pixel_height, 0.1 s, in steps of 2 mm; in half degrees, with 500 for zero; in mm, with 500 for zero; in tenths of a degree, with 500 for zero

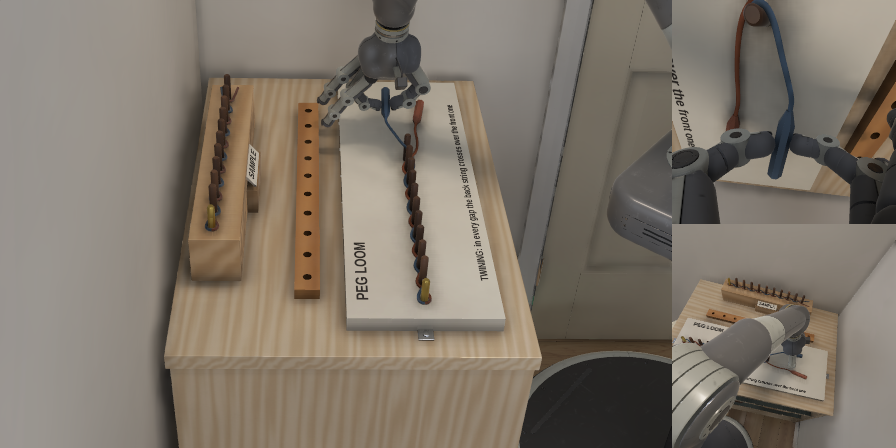R 116 986 1604, -1 98 19, -99 2 -13, 13, tips 0 -21 158, 30 112 167, 0 15 160, -30 112 166. Base. Camera 1862, 2 62 78, 100 -2 0

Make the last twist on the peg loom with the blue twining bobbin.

R383110427483491498487t500502499i500500500m500497499r500500500
